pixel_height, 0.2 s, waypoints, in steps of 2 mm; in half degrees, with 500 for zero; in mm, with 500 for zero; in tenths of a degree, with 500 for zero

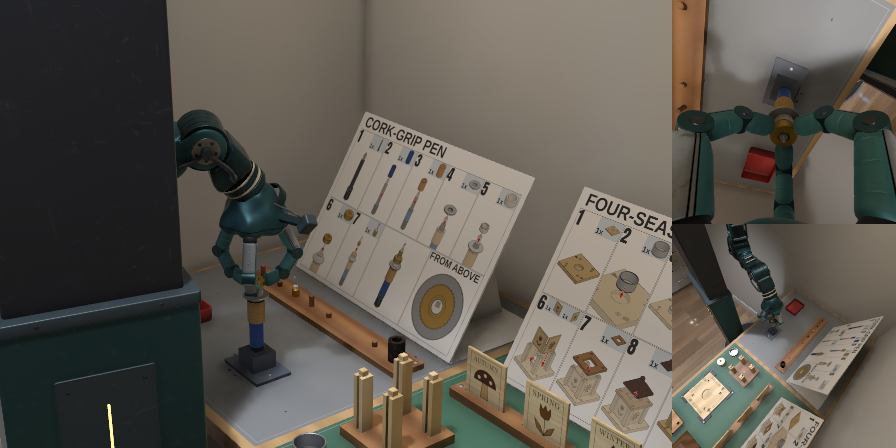R -114 653 1352, 0 100 0, -89 0 -45, 22, tips 0 -19 136, 16 9 135, -17 10 136. Base. Camera 1584, 0 38 93, 100 0 0

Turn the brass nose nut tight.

R255288465500459500502t500498500i501501499m499501500 B500500500
